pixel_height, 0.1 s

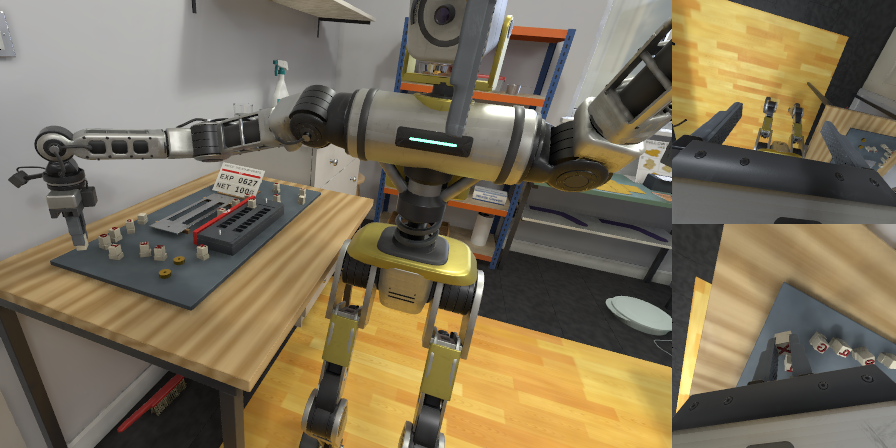R -533 418 691, 0 100 0, -37 0 93, 17. L 137 28 208, 0 100 0, -95 0 31, 110. Base. Camera 491, 4 43 90, 100 -9 0

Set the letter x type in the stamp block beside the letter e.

R089221104499515499496 L565129464 B500500500
